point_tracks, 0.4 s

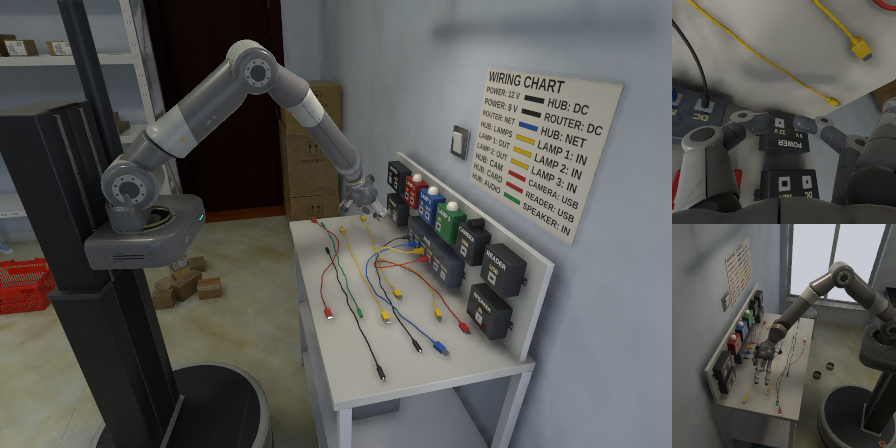R 130 -33 1336, 35 59 73, -67 -38 63, 23, tips 0 -24 157, 30 125 157, 0 22 160, -30 122 160. Camera 671, -1 -89 -45
0: (360.9, 192.2, 1.249)
1: (375.4, 216.0, 1.323)
2: (366.7, 211.7, 1.350)
3: (0.000, -0.024, 0.157)
4: (0.030, 0.125, 0.157)
5: (0.000, 0.022, 0.160)
6: (-0.030, 0.122, 0.160)

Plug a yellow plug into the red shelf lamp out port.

0: (360.3, 187.0, 1.293)
1: (371.0, 208.7, 1.380)
2: (360.8, 205.8, 1.398)
3: (0.000, -0.025, 0.158)
4: (0.030, 0.126, 0.156)
6: (-0.030, 0.126, 0.156)
